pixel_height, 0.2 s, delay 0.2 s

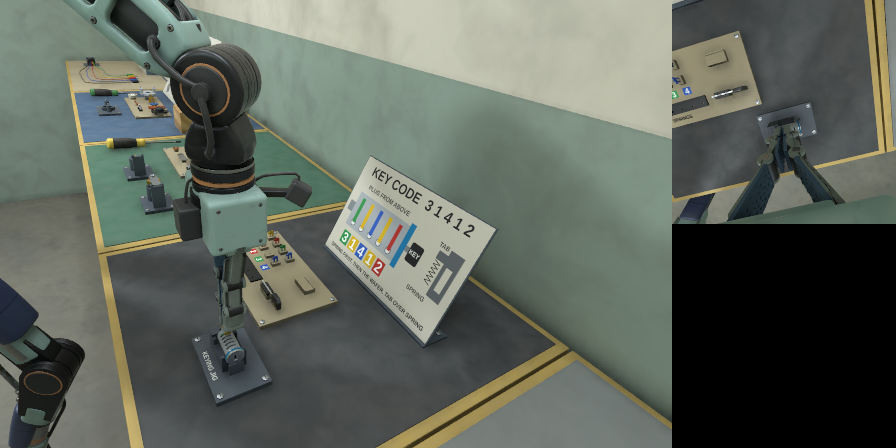R -101 359 387, 0 100 0, 52 0 -86, 1. Camera 437, 4 49 87, 100 -9 0

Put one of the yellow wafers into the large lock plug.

R231318070499500501499
